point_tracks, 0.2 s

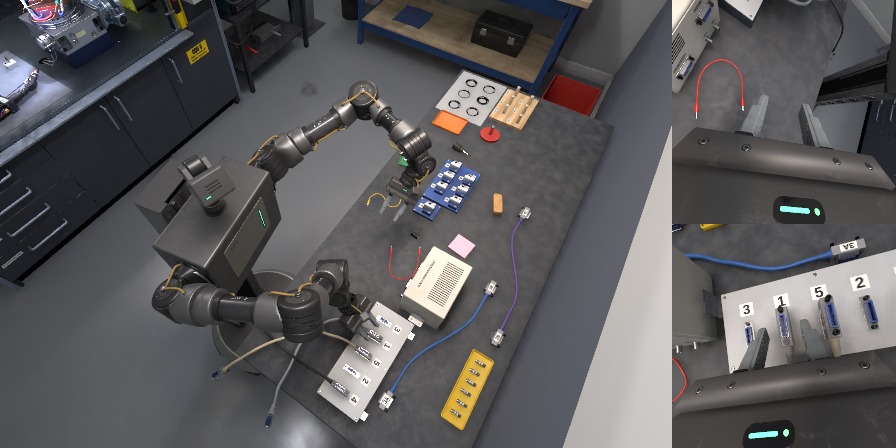R 114 347 1248, 53 71 47, -57 71 -42, 44. L 184 -35 1326, -44 80 41, -88 -47 -3, 44. Base. Camera 1332, -2 -52 -85
0: (351.1, 307.3, 1.192)
1: (375.2, 321.5, 1.262)
2: (364.7, 337.8, 1.235)
10: (406.3, 183.7, 1.276)
11: (380.1, 208.4, 1.325)
12: (396.4, 217.2, 1.327)
base: (0.000, 0.000, 0.000)

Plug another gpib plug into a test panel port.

0: (348.6, 310.2, 1.159)
1: (373.7, 321.9, 1.234)
2: (364.6, 339.7, 1.205)
10: (404.1, 180.8, 1.230)
11: (378.9, 209.0, 1.272)
12: (396.4, 216.6, 1.276)
